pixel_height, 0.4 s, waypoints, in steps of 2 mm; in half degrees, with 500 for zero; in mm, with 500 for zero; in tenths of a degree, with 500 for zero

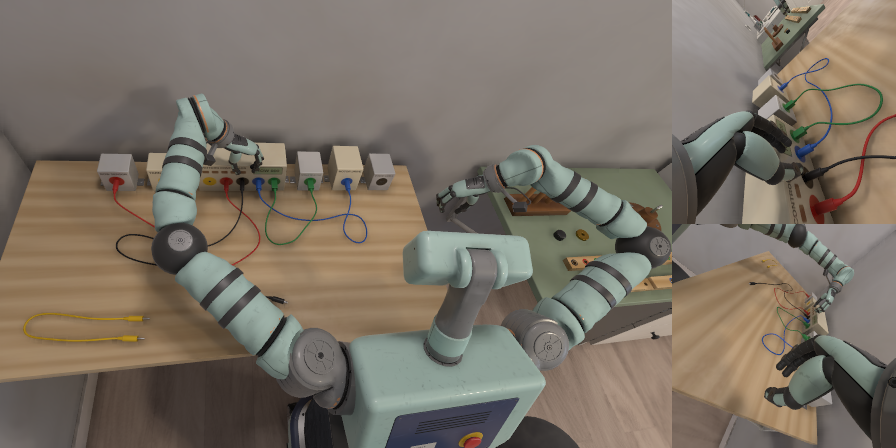R 422 690 555, 0 100 0, -100 0 9, 26, tips 13 20 104, 18 59 105, 4 59 105. L -89 736 641, 0 100 0, -92 0 -39, 26, tips 13 -20 105, 17 -58 105, 4 -59 105. Base. Camera 1653, 16 81 56, 98 -19 0

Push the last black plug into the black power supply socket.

R450208481500500500501t500499500i500500500 L251191455501551500499t500499500i500500500m500500501
